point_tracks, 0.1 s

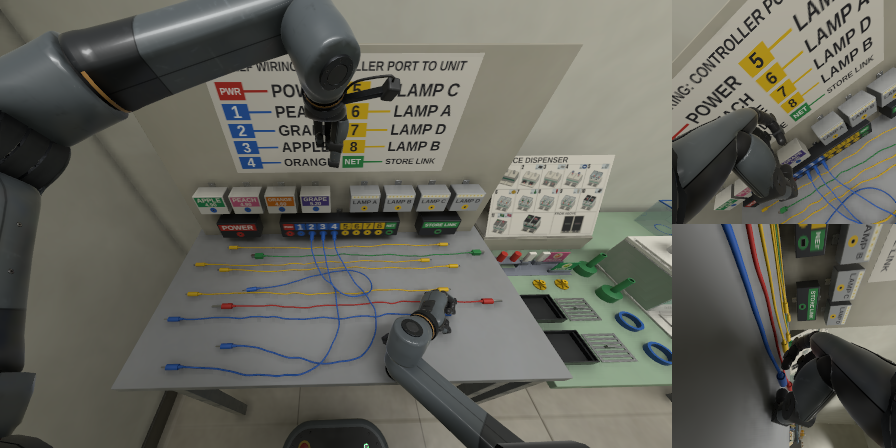R 306 248 617, 77 46 45, 21 -83 51, 16, tips 17 24 107, 26 68 109, 6 44 75, -13 40 66. L -2 -137 471, 0 72 70, 3 70 -71, 15, tips 17 -24 108, 26 -68 109, 6 -44 75, -13 -41 67. Base. Camera 617, 0 -71 -70
0: (420.4, 299.5, 0.563)
1: (446.7, 320.0, 0.607)
2: (446.0, 306.4, 0.626)
3: (0.017, 0.024, 0.107)
4: (0.026, 0.068, 0.109)
5: (0.006, 0.044, 0.075)
6: (-0.013, 0.040, 0.066)
10: (334.0, 94.1, 0.387)
11: (334.4, 162.1, 0.458)
12: (334.0, 153.8, 0.484)
13: (0.017, -0.024, 0.108)
14: (0.026, -0.068, 0.109)
15: (0.006, -0.044, 0.075)
16: (-0.013, -0.041, 0.067)
base: (0.000, 0.000, 0.000)

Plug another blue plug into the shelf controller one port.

0: (420.0, 300.2, 0.566)
1: (446.0, 320.7, 0.611)
2: (445.3, 307.0, 0.629)
3: (0.017, 0.023, 0.107)
5: (0.006, 0.044, 0.074)
10: (333.8, 94.1, 0.387)
11: (334.2, 162.2, 0.458)
12: (333.8, 153.8, 0.484)
13: (0.017, -0.024, 0.107)
14: (0.026, -0.068, 0.108)
15: (0.006, -0.044, 0.074)
16: (-0.013, -0.040, 0.066)
